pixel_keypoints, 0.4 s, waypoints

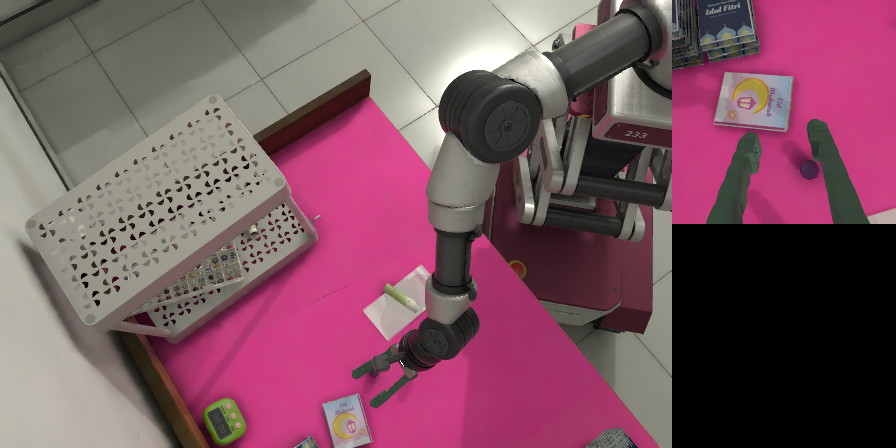R 63 304 1111, -44 54 72, -54 -80 27, 44. Camera 1632, 0 -35 -94

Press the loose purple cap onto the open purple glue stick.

R564675512554732519530695516
